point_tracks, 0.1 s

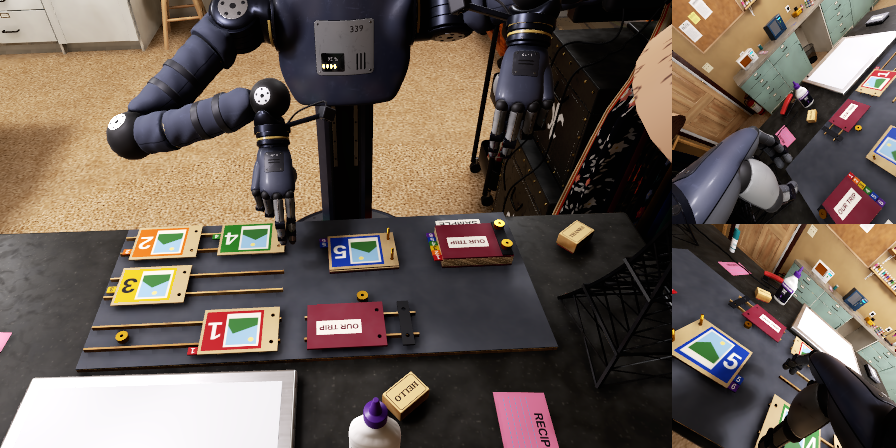R -90 -11 978, 4 76 64, 5 64 -77, 96, tips 15 -9 124, 23 102 125, 6 103 126, -10 39 65, -21 39 59. L 247 -123 778, 4 74 68, 23 -66 71, 26, tips 15 -26 124, 24 -67 125, 7 -67 125, -10 -41 66, -21 -39 60. Base. Camera 1491, -4 -74 -68
0: (280.2, 164.3, 0.901)
1: (287.9, 198.8, 1.022)
2: (286.5, 237.8, 0.933)
3: (0.015, -0.009, 0.124)
4: (0.023, 0.102, 0.125)
5: (0.006, 0.103, 0.126)
6: (-0.010, 0.039, 0.065)
7: (-0.021, 0.039, 0.059)
10: (515.2, 65.7, 0.697)
11: (499.3, 132.7, 0.794)
12: (499.2, 149.4, 0.762)
13: (0.015, -0.026, 0.124)
14: (0.024, -0.067, 0.125)
15: (0.007, -0.067, 0.125)
16: (-0.010, -0.041, 0.066)
17: (-0.021, -0.039, 0.060)
base: (0.000, 0.000, 0.000)

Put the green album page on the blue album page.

0: (254.3, 165.3, 0.911)
1: (264.8, 198.3, 1.034)
2: (260.9, 237.5, 0.947)
3: (0.015, -0.010, 0.124)
6: (-0.010, 0.039, 0.066)
10: (515.0, 65.6, 0.697)
11: (499.1, 132.6, 0.794)
12: (499.0, 149.4, 0.761)
13: (0.015, -0.027, 0.124)
14: (0.024, -0.068, 0.126)
